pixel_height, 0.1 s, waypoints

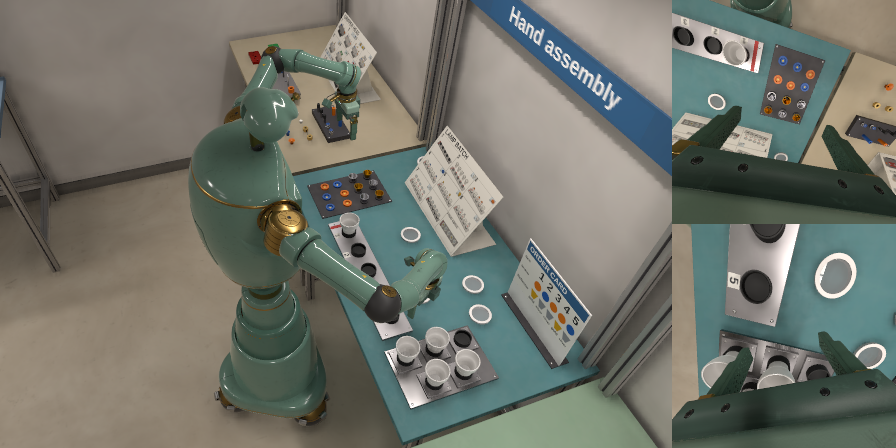R 288 1417 974, -1 100 1, 68 0 74, 90. L 54 1175 1563, 1 100 0, -39 0 92, 110. Base. Camera 1547, 1 73 68, 100 -2 0

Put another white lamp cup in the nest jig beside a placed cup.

R438329126499496499500 L345126372500500501500 B500500500
